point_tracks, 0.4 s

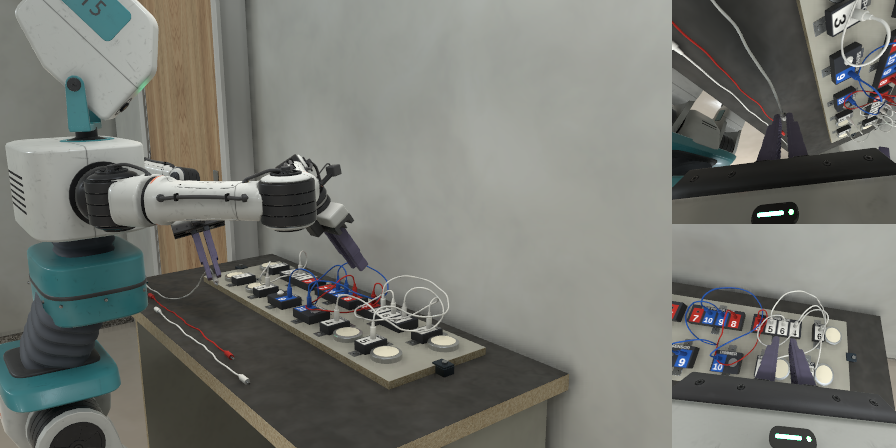R 47 84 1391, 51 72 47, 56 14 -81, 18. L -298 120 1541, 34 90 -27, 93 -27 25, 10. Base. Camera 554, -3 -98 -21
0: (328.3, 222.1, 1.334)
1: (351.2, 259.8, 1.406)
2: (361.5, 263.1, 1.375)
10: (198.7, 227.9, 1.574)
11: (218.5, 270.7, 1.545)
12: (206.4, 274.3, 1.538)
base: (0.000, 0.000, 0.000)

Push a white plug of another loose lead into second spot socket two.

0: (328.5, 222.2, 1.334)
1: (351.4, 259.9, 1.406)
2: (361.7, 263.3, 1.375)
10: (206.6, 214.3, 1.601)
11: (223.5, 258.8, 1.595)
12: (215.7, 261.1, 1.594)
